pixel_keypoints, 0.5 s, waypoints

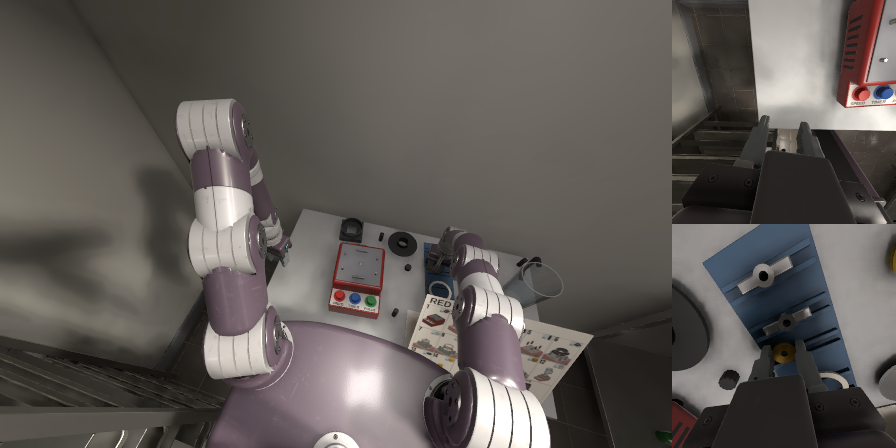R 398 176 1036, 0 59 81, 91 34 -25, 31. L -180 109 803, 0 59 81, 91 34 -25, 39. Base. Camera 965, 0 -59 -81

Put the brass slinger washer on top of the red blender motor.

R607538487594559485600562492 L434519500450555500434545500 B500500500
